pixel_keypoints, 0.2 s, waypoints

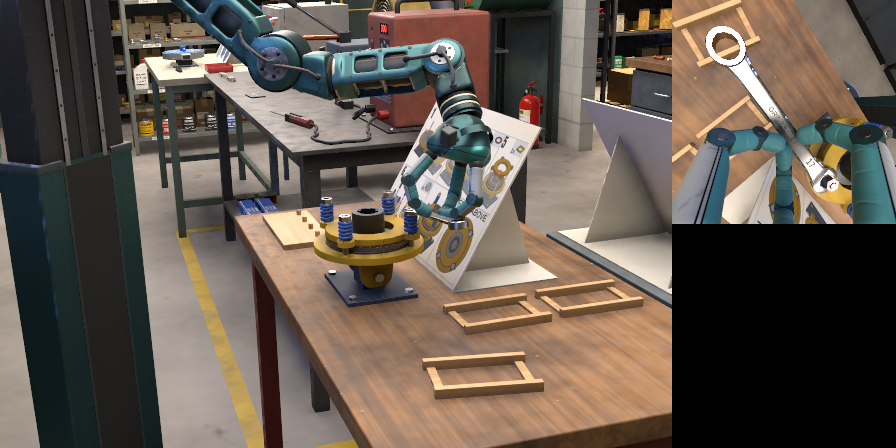R 157 -5 1281, -24 97 8, -63 -22 75, 9, tips 0 -8 135, 21 12 137, -6 3 136. Base. Camera 529, -4 -96 -29

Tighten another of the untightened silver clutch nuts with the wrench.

R624375502609494504599489498t500503499i494497496m506497496 B500500500
